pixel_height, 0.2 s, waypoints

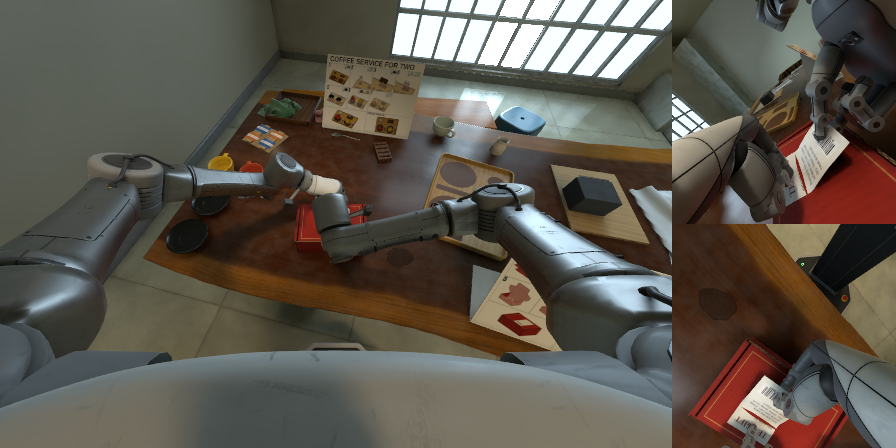R 6 640 396, 0 61 79, -1 79 -61, 0, tips 18 45 133, 18 54 135, 7 48 68, -12 47 60. L 5 656 477, 25 97 1, -97 25 -3, 0, tips 23 -48 87, 19 -51 134, 7 -47 80, -11 -44 72. Base. Head 0 57. Camera 755, 0 84 54, 100 0 0

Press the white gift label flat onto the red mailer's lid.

R337227114500500500500t504525488i505475487m500500500r500500500 L336210093500499501500t500500500i499499500m500500500r500500500 B500500500 E501500
